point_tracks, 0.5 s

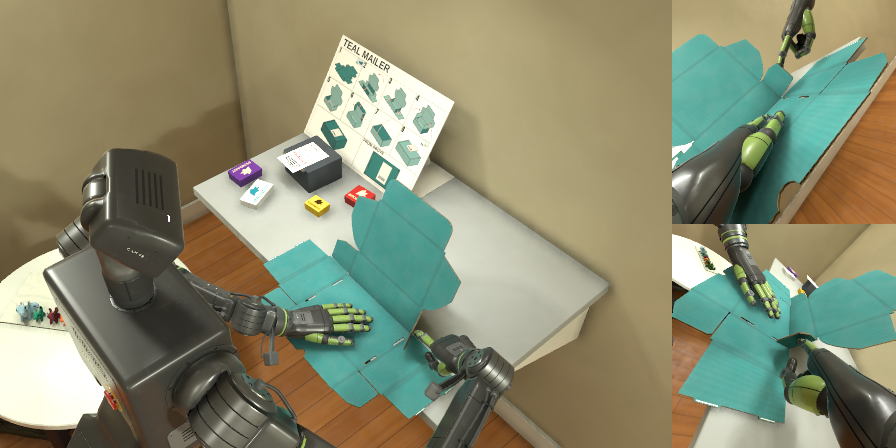R 218 306 1433, 3 61 79, -41 -71 57, 0, tips 32 83 87, 25 143 97, 5 40 64, -9 37 58, -21 38 55. L -12 274 1566, 35 60 72, -90 42 10, 30, tips 56 -104 74, 27 -144 97, 4 -154 101, -18 -145 98, -40 -123 85. Base. Camera 2047, -1 -71 -70
0: (447.5, 345.1, 1.338)
1: (444.4, 377.1, 1.427)
2: (439.6, 368.9, 1.438)
3: (0.032, 0.083, 0.087)
4: (0.025, 0.143, 0.097)
5: (0.005, 0.040, 0.064)
6: (-0.009, 0.037, 0.058)
7: (-0.021, 0.038, 0.055)
10: (308.9, 319.1, 1.480)
11: (319.3, 350.3, 1.569)
12: (339.6, 341.3, 1.564)
13: (0.056, -0.104, 0.074)
14: (0.027, -0.144, 0.097)
15: (0.004, -0.154, 0.101)
16: (-0.018, -0.145, 0.098)
17: (-0.040, -0.123, 0.085)
base: (0.000, 0.000, 0.000)

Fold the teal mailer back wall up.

0: (413.9, 319.7, 1.374)
1: (411.5, 360.9, 1.448)
2: (409.4, 353.1, 1.462)
4: (0.030, 0.143, 0.098)
6: (-0.009, 0.037, 0.059)
7: (-0.020, 0.038, 0.054)
10: (310.8, 321.6, 1.489)
11: (320.4, 352.4, 1.577)
12: (335.0, 346.6, 1.575)
14: (0.027, -0.138, 0.102)
15: (0.004, -0.138, 0.116)
16: (-0.018, -0.141, 0.102)
